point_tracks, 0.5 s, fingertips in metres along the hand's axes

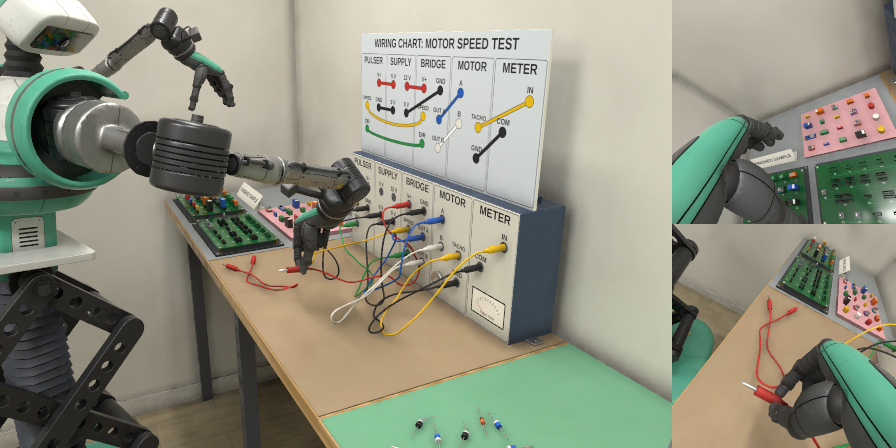R -68 81 1122, -18 96 22, -40 -28 87, 0, tips 15 36 124, 16 57 125, 7 45 63, -10 43 56, -22 42 51. L -319 -308 1466, 1 95 31, -70 23 -67, 96, tips 15 12 123, 21 -106 124, 4 -106 125, -13 -107 122, -28 -104 102. Base. Camera 510, -1 -95 -31
0: (311.1, 205.2, 1.095)
1: (302.4, 265.8, 1.113)
2: (298.8, 262.3, 1.131)
3 thumb: (0.015, 0.036, 0.124)
4 index: (0.016, 0.057, 0.125)
5 middle: (0.007, 0.045, 0.063)
6 ring: (-0.010, 0.043, 0.056)
7 little: (-0.022, 0.042, 0.051)
10: (207.1, 54.4, 1.429)
11: (191.3, 105.1, 1.427)
12: (229.7, 101.2, 1.505)
13 thumb: (0.015, 0.012, 0.123)
14 index: (0.021, -0.106, 0.124)
15 middle: (0.004, -0.106, 0.125)
16 ring: (-0.013, -0.107, 0.122)
17 little: (-0.028, -0.104, 0.102)
base: (0.000, 0.000, 0.000)

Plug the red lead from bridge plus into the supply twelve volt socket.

0: (319.0, 192.5, 1.096)
1: (305.3, 251.3, 1.122)
2: (305.6, 247.8, 1.141)
3 thumb: (0.017, 0.045, 0.121)
4 index: (0.018, 0.048, 0.121)
7 little: (-0.021, 0.041, 0.052)
10: (207.1, 54.5, 1.429)
11: (191.3, 105.1, 1.427)
12: (229.7, 101.2, 1.505)
